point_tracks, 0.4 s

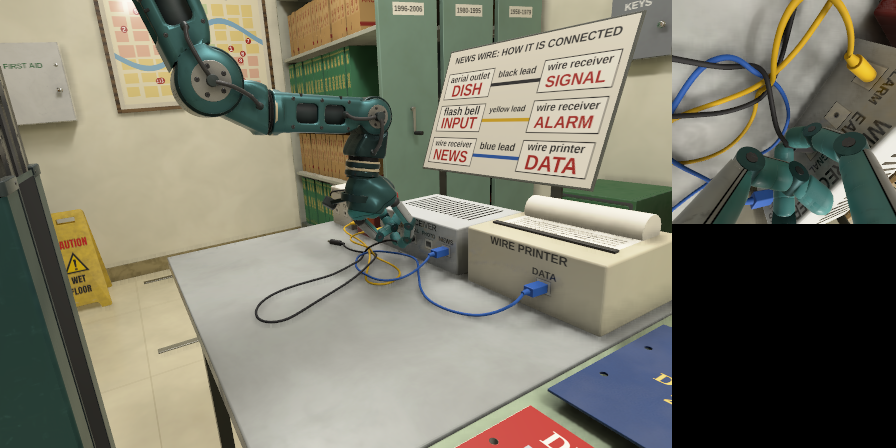R 116 36 790, 50 75 45, 73 -63 25, 16, tips 0 28 103, 9 5 148, -8 5 148. Base. Camera 298, -8 -96 -27
0: (367.1, 193.0, 0.737)
1: (389.8, 248.2, 0.786)
2: (402.8, 236.1, 0.794)
3: (0.000, 0.028, 0.103)
4: (0.009, 0.005, 0.148)
5: (-0.008, 0.005, 0.148)
base: (0.000, 0.000, 0.000)

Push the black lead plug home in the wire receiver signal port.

0: (374.0, 190.3, 0.742)
1: (399.7, 242.1, 0.794)
2: (407.1, 235.0, 0.799)
3: (0.000, 0.029, 0.104)
4: (-0.003, -0.002, 0.141)
5: (0.004, -0.003, 0.140)
